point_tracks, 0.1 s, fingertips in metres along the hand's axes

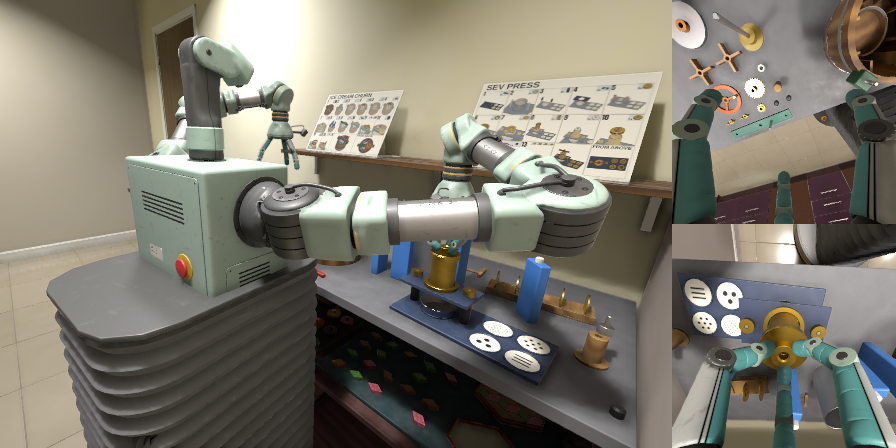R 251 49 697, -4 96 28, -32 -28 90, 23, tips 0 -20 146, 17 9 145, -16 10 146. L -206 -224 1142, -4 96 28, 80 20 -57, 142, tips 0 82 147, 71 -41 147, -71 -41 147. Base. Camera 1213, 4 -96 -28
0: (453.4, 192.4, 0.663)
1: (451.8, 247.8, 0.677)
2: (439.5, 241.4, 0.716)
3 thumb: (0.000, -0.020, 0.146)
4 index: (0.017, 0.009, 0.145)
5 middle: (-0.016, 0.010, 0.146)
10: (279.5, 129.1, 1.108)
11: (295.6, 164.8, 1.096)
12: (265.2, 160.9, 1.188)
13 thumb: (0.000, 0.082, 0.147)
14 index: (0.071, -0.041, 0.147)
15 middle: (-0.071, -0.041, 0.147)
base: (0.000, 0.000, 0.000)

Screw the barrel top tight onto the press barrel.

0: (453.4, 194.3, 0.664)
1: (446.2, 248.4, 0.685)
2: (444.8, 244.3, 0.711)
3 thumb: (0.000, -0.009, 0.141)
4 index: (0.003, 0.004, 0.139)
5 middle: (-0.003, 0.000, 0.139)
10: (279.7, 129.1, 1.108)
11: (295.7, 164.9, 1.096)
12: (265.3, 160.9, 1.188)
